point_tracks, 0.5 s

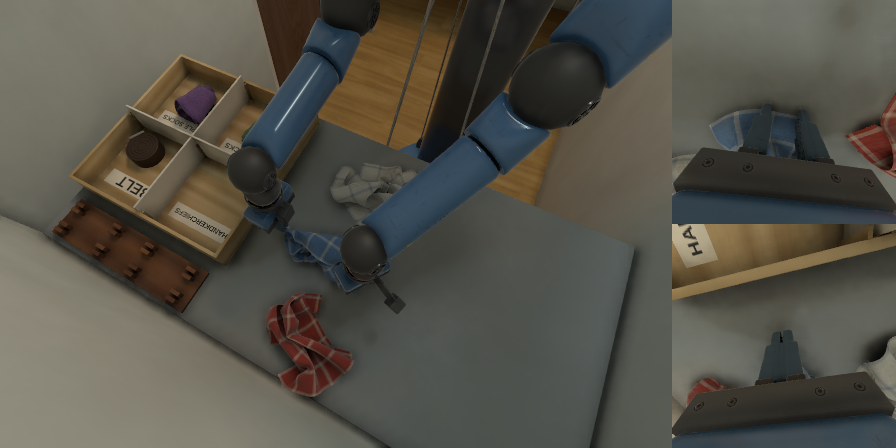R -124 -1 741, 4 38 92, 50 -81 31, 2. L 54 123 722, 5 38 93, -89 44 -14, 32. Base. Camera 731, -4 -37 -93
0: (266.2, 198.5, 0.630)
1: (276.2, 226.8, 0.737)
2: (281.6, 218.8, 0.744)
10: (361.5, 265.9, 0.611)
11: (349.5, 285.9, 0.719)
12: (370.6, 274.6, 0.726)
base: (0.000, 0.000, 0.000)

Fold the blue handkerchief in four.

0: (266.1, 198.7, 0.630)
1: (275.8, 227.4, 0.737)
2: (281.9, 218.5, 0.745)
10: (366.1, 264.1, 0.616)
11: (357.2, 281.9, 0.725)
12: (370.1, 275.1, 0.729)
